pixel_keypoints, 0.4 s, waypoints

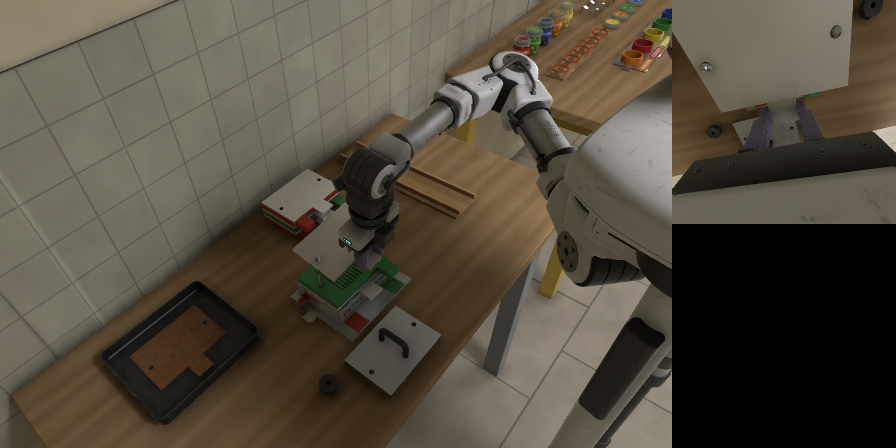R 63 62 944, 5 62 78, 67 -60 44, 35. Base. Camera 856, -7 -71 -70

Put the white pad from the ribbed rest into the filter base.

R531495528525570520540548518 B500500500
